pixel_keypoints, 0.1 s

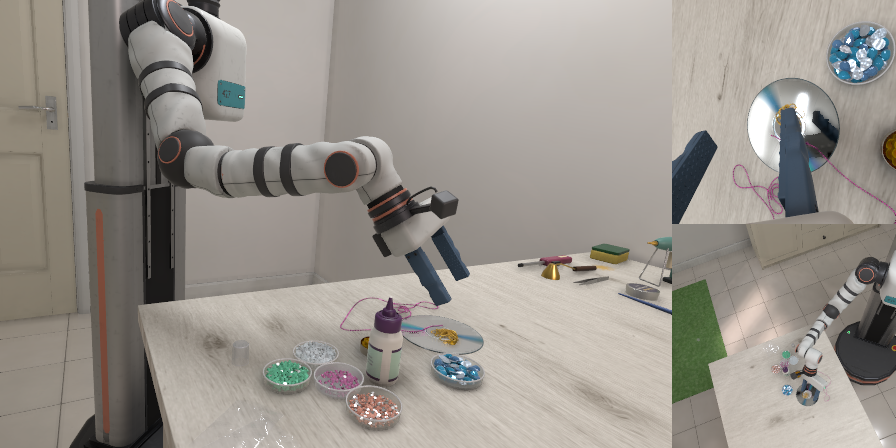R 144 95 579, 50 86 1, -55 33 -76, 69. Camera 268, 8 -97 -21

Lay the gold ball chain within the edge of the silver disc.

R547455493605546507574595479
